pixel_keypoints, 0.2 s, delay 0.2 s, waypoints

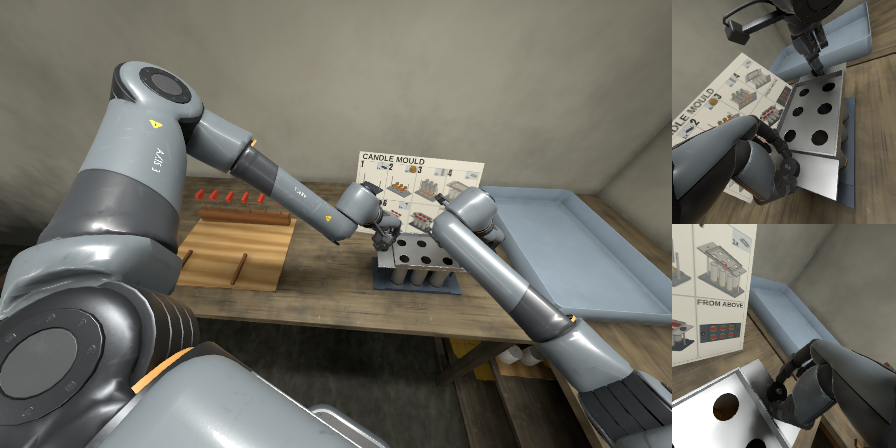R 377 73 631, 1 72 69, 95 -21 21, 13, tips 16 26 123, 25 65 125, 6 45 64, -13 41 57. L 138 57 648, 0 72 69, -77 45 -46, 11, tips 16 -27 123, 25 -65 124, 6 -45 64, -13 -42 57. Base. Head 27 45. Camera 647, 0 -71 -70

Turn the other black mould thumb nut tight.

R652489500629537502635535497t504505499i499494498m500500501r500501500 L553481501544530505549525497t502486496i499511497m500500500r500501500 B500500501
